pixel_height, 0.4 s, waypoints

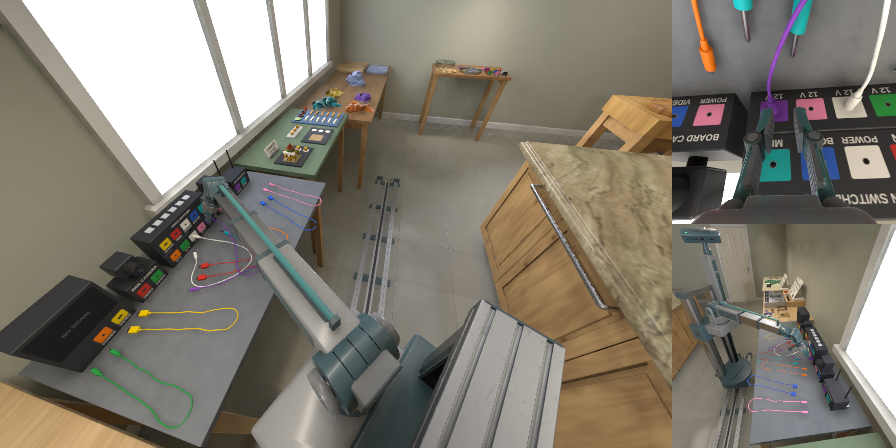R -576 725 733, -48 87 13, -28 -1 -96, 23. Base. Camera 805, 0 73 69, 100 0 0

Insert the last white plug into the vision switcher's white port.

R194244080500554499500 B500500500
